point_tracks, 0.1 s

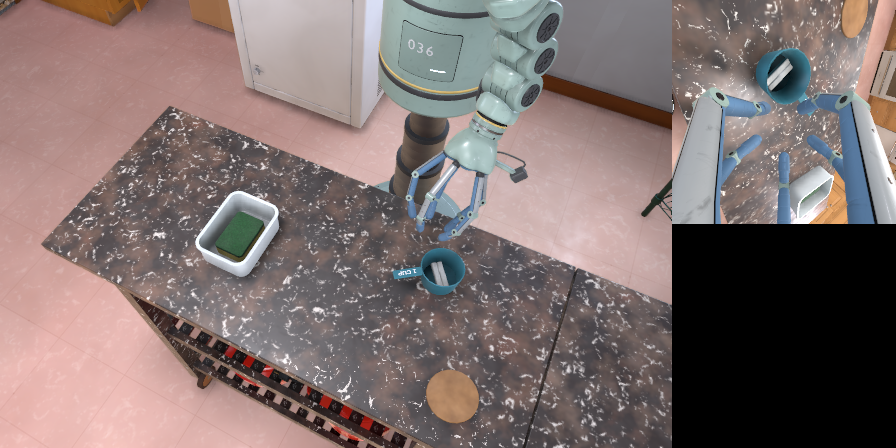R 183 -2 998, -37 80 48, -91 -22 -36, 63, tips 0 -38 192, 35 -11 192, 22 30 191, -22 30 191, -35 -11 192. Camera 948, -1 -53 -85
0: (461.2, 169.0, 0.941)
1: (448.5, 226.7, 1.013)
2: (411.9, 217.3, 0.983)
3: (0.000, -0.038, 0.192)
4: (0.035, -0.011, 0.192)
5: (0.022, 0.030, 0.191)
6: (-0.022, 0.030, 0.191)
7: (-0.035, -0.011, 0.192)

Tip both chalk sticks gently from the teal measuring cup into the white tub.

0: (459.5, 178.4, 0.957)
1: (447.2, 234.5, 1.029)
2: (411.0, 225.5, 0.999)
4: (0.035, -0.012, 0.192)
7: (-0.035, -0.012, 0.192)
